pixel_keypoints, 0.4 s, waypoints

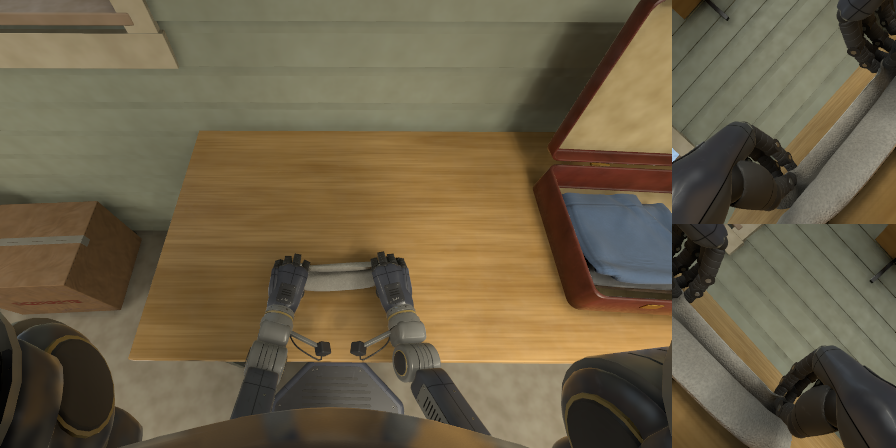R 104 105 756, 0 -23 97, -26 -94 -22, 0, tips 15 46 121, 20 61 126, 4 57 125, -12 52 122, -28 54 110. L -87 108 757, -1 -22 98, -26 94 21, 0, tips 19 -46 122, 24 -59 127, 4 -53 125, -13 -49 122, -28 -51 109. Base. Head 1 60. Camera 1561, 0 -50 -87

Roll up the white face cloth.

R549605502542574501541564499t503520490i500480493m501493496r500499500l500500500 L456606503462575501463564500t500479489i496520492m501507497r500500500l500500500 B500500500 E500499
